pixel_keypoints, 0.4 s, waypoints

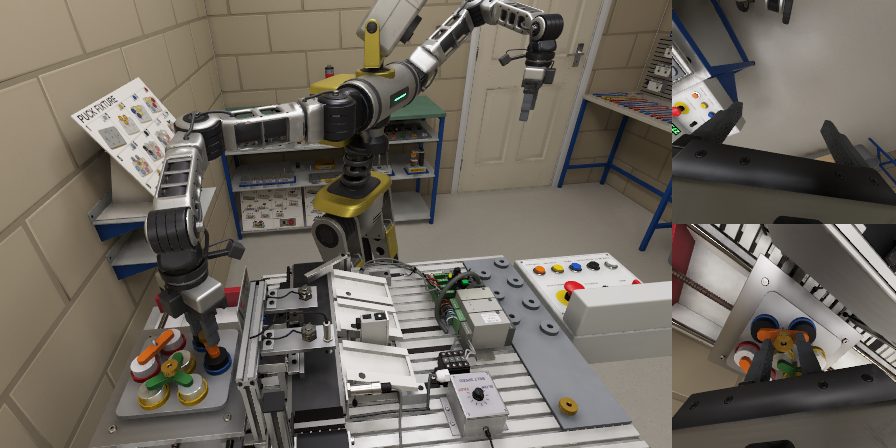R -224 185 655, 4 85 53, 80 29 -53, 32. L 539 -319 1081, 4 85 53, 52 -47 71, 110. Base. Camera 1485, -4 -85 -53

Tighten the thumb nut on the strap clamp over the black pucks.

R352579500361660483377661518 L699262500 B500500500
